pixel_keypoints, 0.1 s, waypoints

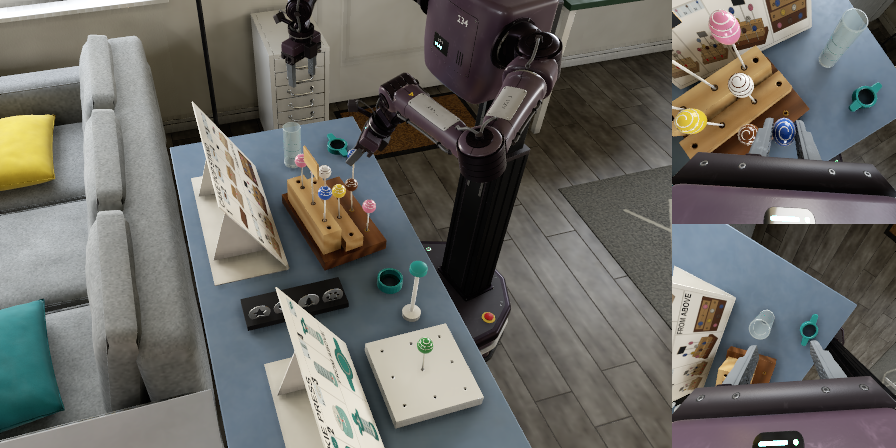R -94 -412 1779, -2 70 72, 64 -54 54, 70. L 45 -179 1690, -49 50 72, 28 -68 67, 28. Base. Camera 1257, 2 -70 -71

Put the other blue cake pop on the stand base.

R464221500455289500476269500 L528354509506388507502402511 B500500500
